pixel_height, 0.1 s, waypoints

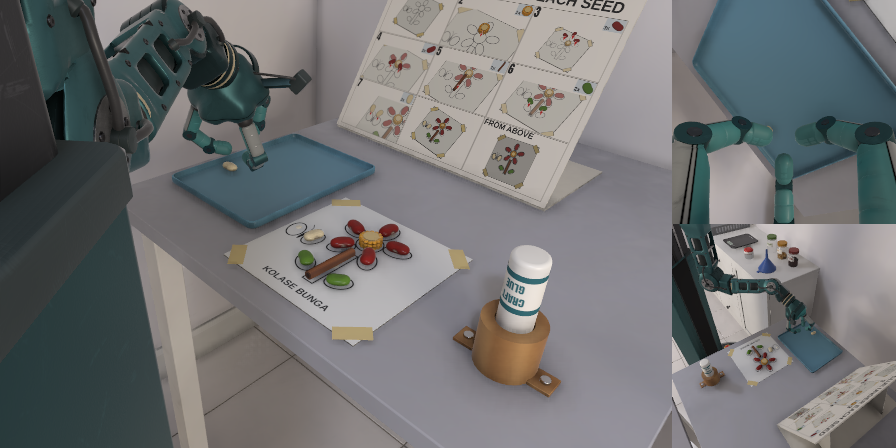R -122 310 699, 5 91 40, -45 38 -81, 26, tips 0 -21 136, 18 10 136, -18 11 136. Base. Camera 366, 2 52 85, 100 -3 0

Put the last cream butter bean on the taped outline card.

R229146051486478496499t500500500i500500500m500500500 B500500500
